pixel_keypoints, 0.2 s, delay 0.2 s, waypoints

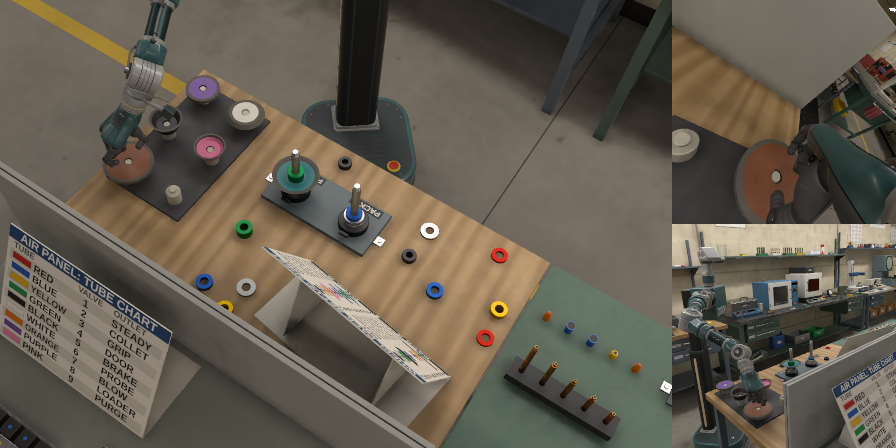R -505 -164 1929, -4 52 85, -69 61 -40, 33, tips 15 13 109, 15 80 110, 6 43 74, -10 40 66, -22 39 59. Base. Camera 2506, 4 -52 -85

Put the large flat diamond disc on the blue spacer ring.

R284353502302389502283410501t500500500i499500500m500500500r500500500l500500500 B500500500
